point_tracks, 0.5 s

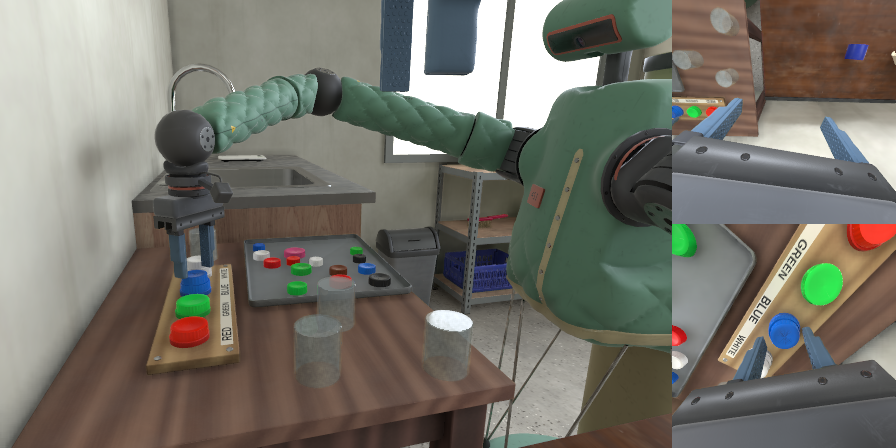R -238 69 702, -1 97 24, -42 21 -88, 51. L 46 -93 242, -1 97 24, 6 24 -97, 110. Camera 301, 1 -97 -24
0: (188.5, 193.4, 0.673)
1: (208.1, 257.9, 0.733)
2: (177.7, 270.6, 0.670)
10: (428.0, -187.9, 0.213)
11: (453.0, 42.7, 0.179)
12: (392.8, 74.1, 0.305)

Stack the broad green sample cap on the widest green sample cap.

0: (243.0, 180.5, 0.727)
1: (257.2, 241.6, 0.787)
2: (233.2, 251.9, 0.725)
10: (428.9, -188.3, 0.213)
11: (453.9, 42.1, 0.179)
12: (393.5, 73.6, 0.305)
